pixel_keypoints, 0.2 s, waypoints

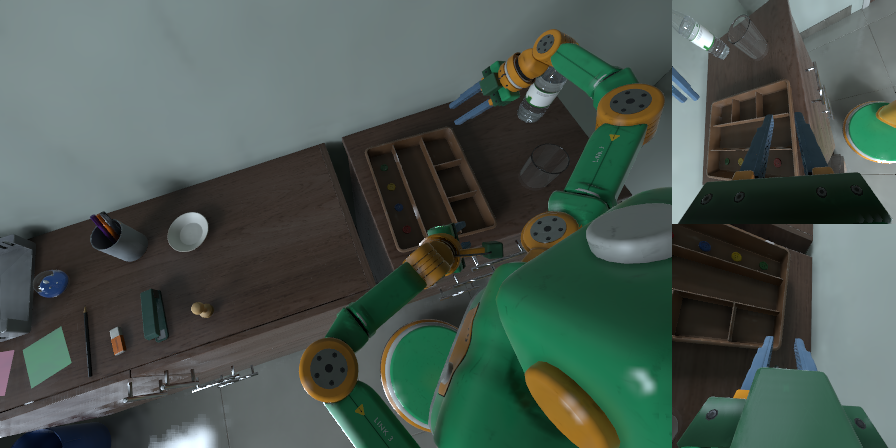R 293 -268 804, -45 22 87, -27 -96 10, 31. L 259 23 684, 55 -17 82, 26 96 2, 31. Camera 784, -10 -37 -92

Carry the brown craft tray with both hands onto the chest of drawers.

R666284490624343490618314490 L610534486630532487624496487
